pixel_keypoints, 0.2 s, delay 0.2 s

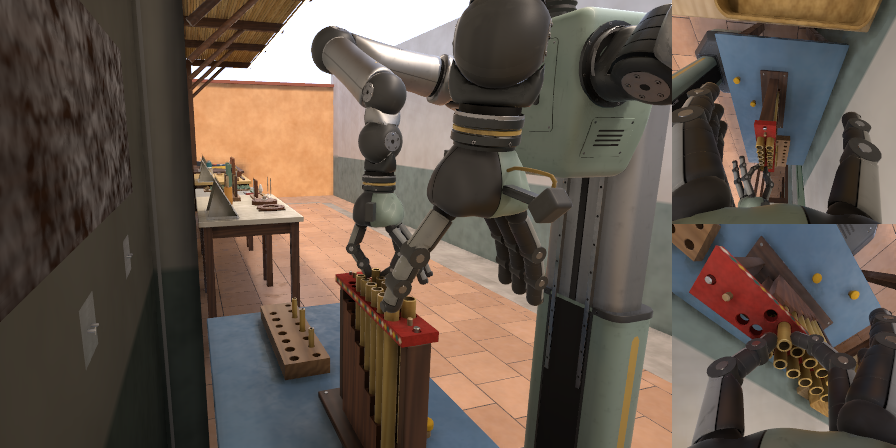R 74 85 807, -1 98 18, 93 8 -36, 12, tips 0 -16 145, 23 90 139, 0 14 146, -23 90 138. L 127 65 446, -4 93 35, -95 7 -30, 126, tips 0 76 145, 23 -74 147, 0 -74 147, -23 -74 147. Base. Camera 567, 0 -98 -20

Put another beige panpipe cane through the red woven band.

R541479503534574500544576506t500502499i500500500m500497499r500500500 L641423500 B500500500
